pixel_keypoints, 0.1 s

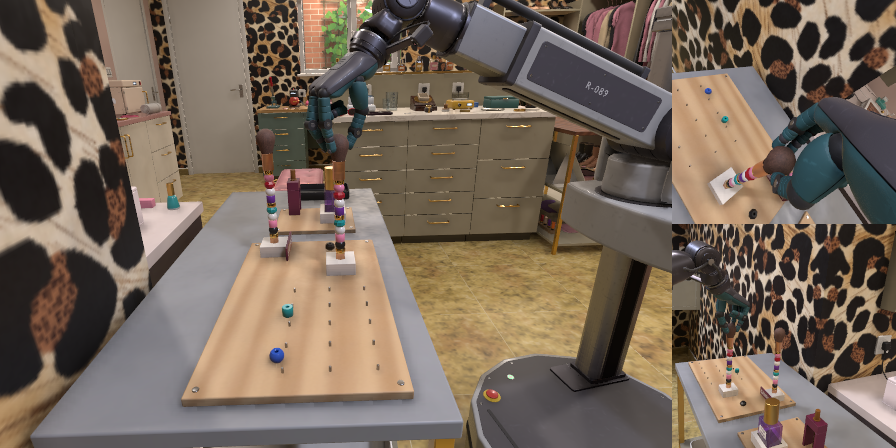R 5 -127 612, 2 94 35, -91 17 -39, 23, tips 9 28 121, 25 65 123, 6 67 123, -8 29 69, -16 30 60. Base. Camera 316, -2 -94 -35

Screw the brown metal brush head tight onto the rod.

R501254500510376492494377508t511531486i497485496m499482493r500499496l500501498 B500500500
